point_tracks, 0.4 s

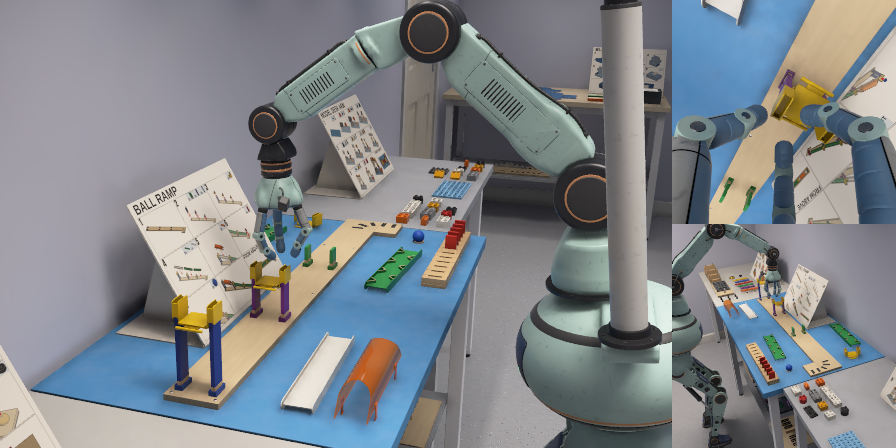R -105 50 1576, 5 96 28, -94 -5 33, 34, tips 0 -25 147, 21 12 147, -21 12 146. Base. Camera 679, 2 -95 -30
0: (276.9, 189.2, 1.543)
1: (293.9, 249.4, 1.567)
2: (268.7, 247.8, 1.585)
3: (0.000, -0.025, 0.147)
4: (0.021, 0.012, 0.147)
5: (-0.021, 0.012, 0.146)
base: (0.000, 0.000, 0.000)

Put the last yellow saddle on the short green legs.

0: (277.0, 189.1, 1.545)
1: (294.0, 249.3, 1.569)
2: (268.8, 247.7, 1.587)
5: (-0.022, 0.012, 0.147)
base: (0.008, -0.028, 0.000)
